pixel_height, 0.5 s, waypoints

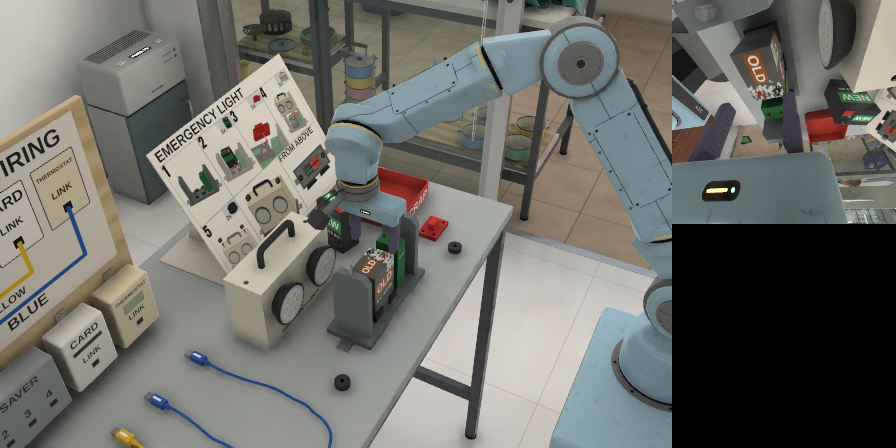R 5 766 898, 0 100 -1, -86 0 51, 59. Camera 928, -3 64 77, 100 4 0

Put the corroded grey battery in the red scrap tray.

R356237155500500500500
